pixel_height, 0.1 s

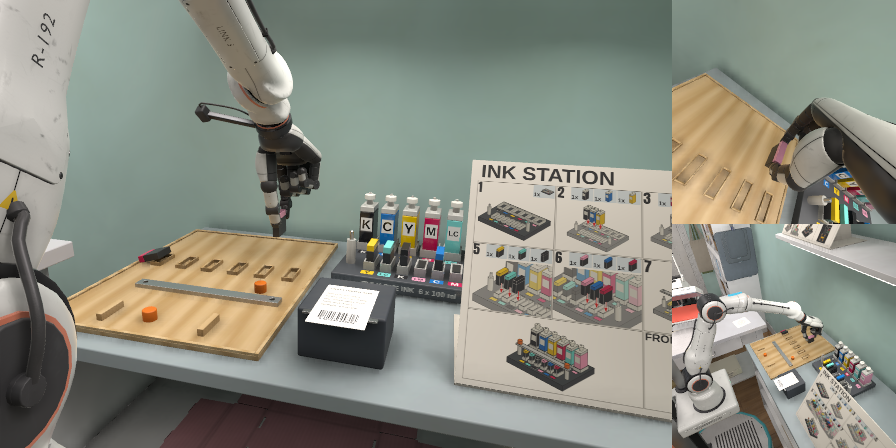R -108 235 869, 2 100 0, 21 -1 98, 22, tips 21 36 176, 22 96 178, 9 62 97, -14 57 87, -30 57 78. Base. Camera 347, 1 28 96, 100 -2 0

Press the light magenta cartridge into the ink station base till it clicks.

R302207129499501500485t501509498i501491498m500500496r500501496l500501497 B500500500
